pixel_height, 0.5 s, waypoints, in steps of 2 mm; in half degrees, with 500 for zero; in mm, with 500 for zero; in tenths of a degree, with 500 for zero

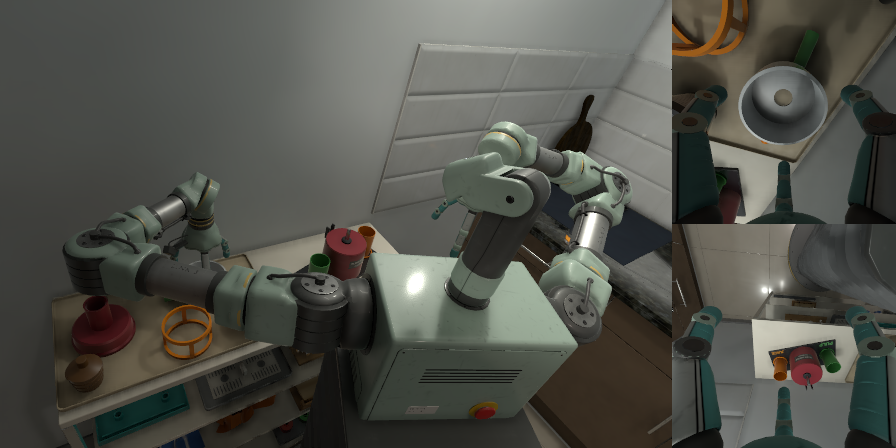R 397 525 723, 0 100 0, -100 0 -9, 142, tips 0 -82 147, 71 41 147, -71 41 147. L -224 756 734, 0 100 1, -99 0 11, 137, tips 0 76 147, 66 -39 147, -66 -38 147. Base. Camera 1672, 10 60 79, 99 -17 0

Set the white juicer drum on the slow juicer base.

R460233574500500500500 L203278437500500500490t500494500i496503500m506503500 B501500500
